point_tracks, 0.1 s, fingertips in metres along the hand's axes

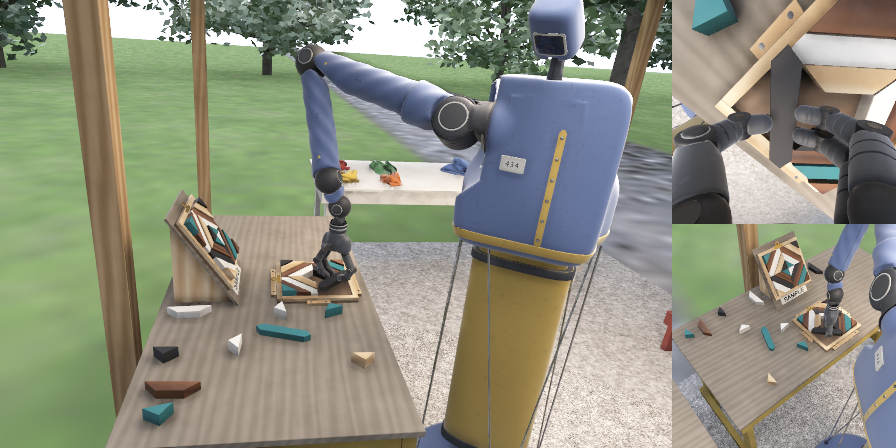R -6 188 1660, -7 93 36, -80 -27 54, 25, tips 0 -26 160, 15 22 161, -15 22 161. Base. Camera 1659, 6 -93 -35
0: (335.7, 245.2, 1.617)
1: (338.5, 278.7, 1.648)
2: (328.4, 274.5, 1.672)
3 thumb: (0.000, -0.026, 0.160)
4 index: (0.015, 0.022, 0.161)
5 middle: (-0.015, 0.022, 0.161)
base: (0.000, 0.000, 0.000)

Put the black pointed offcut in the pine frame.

0: (335.5, 246.4, 1.618)
1: (336.7, 279.0, 1.654)
2: (329.9, 276.2, 1.670)
3 thumb: (0.000, -0.016, 0.155)
4 index: (0.015, 0.014, 0.157)
5 middle: (-0.015, 0.014, 0.158)
